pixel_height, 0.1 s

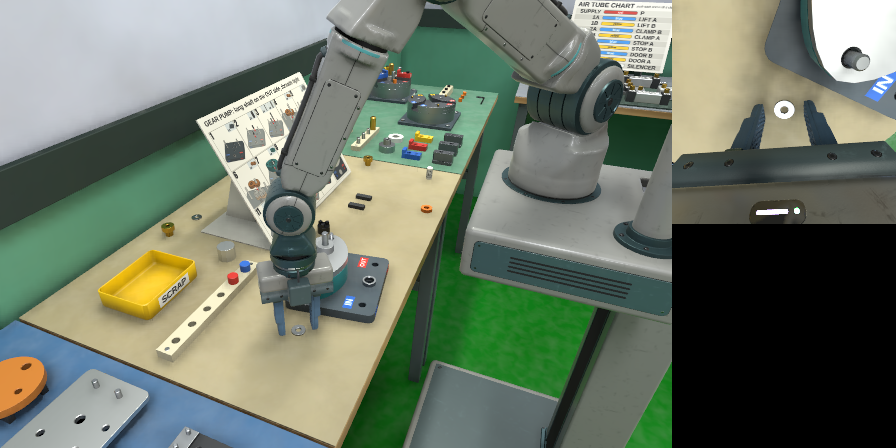R -65 533 555, 0 100 0, 97 0 26, 44. Base. Camera 550, 0 52 85, 100 0 0

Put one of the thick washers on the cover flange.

R297323014 B500500500
